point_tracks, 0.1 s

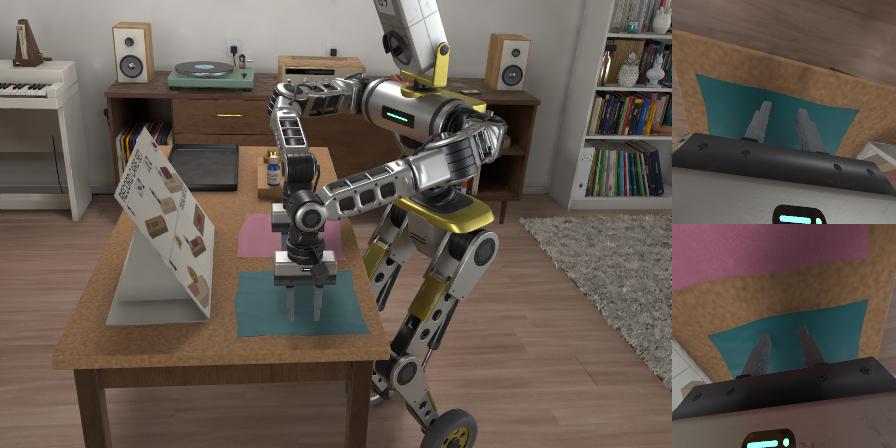R -86 75 1390, -4 91 42, 99 -1 12, 38. L -61 167 1192, -5 91 41, -99 1 -12, 36. Base. Camera 691, 5 -91 -42
0: (296.5, 206.9, 1.340)
1: (282.1, 257.7, 1.387)
2: (308.7, 257.3, 1.394)
10: (304.2, 255.4, 1.143)
11: (287.5, 312.7, 1.189)
12: (317.5, 312.0, 1.196)
base: (0.000, 0.000, 0.000)

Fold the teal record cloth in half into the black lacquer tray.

0: (296.0, 208.8, 1.342)
1: (281.6, 259.4, 1.389)
2: (308.2, 259.1, 1.396)
10: (303.7, 257.8, 1.145)
11: (287.0, 314.9, 1.191)
12: (317.0, 314.2, 1.198)
